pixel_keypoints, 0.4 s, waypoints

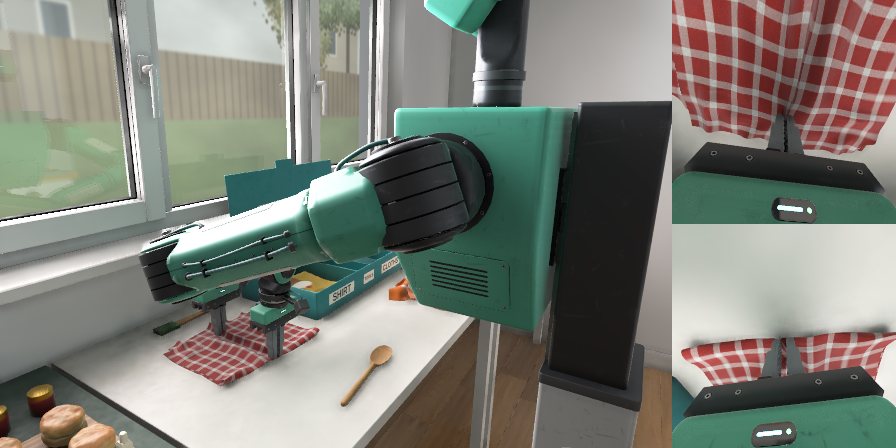R -138 289 1031, -3 96 26, -57 20 -80, 9. L -289 264 1132, 4 98 22, -57 20 -79, 2. Base. Camera 543, 0 -97 -24

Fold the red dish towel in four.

R438605496442675493435681499 L379579497378651494388644499 B500500500
